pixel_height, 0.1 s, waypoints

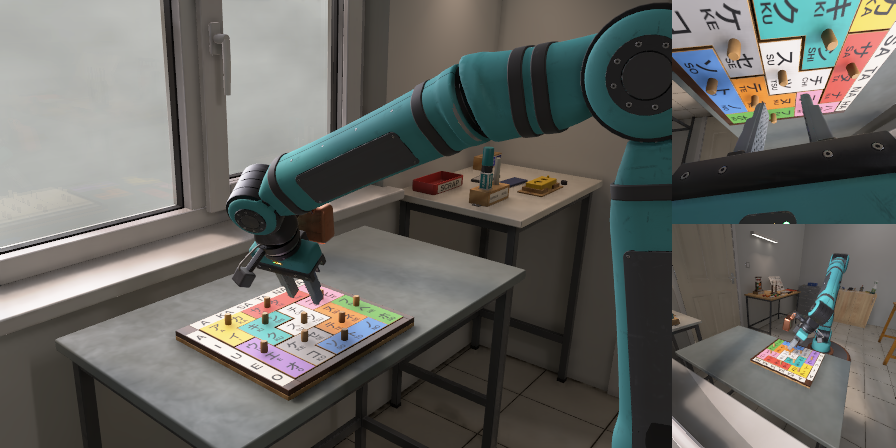R -49 454 1005, 26 86 43, -86 0 52, 40. Camera 534, 0 31 95, 100 -1 0

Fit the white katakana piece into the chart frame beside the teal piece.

R305274118499481500509
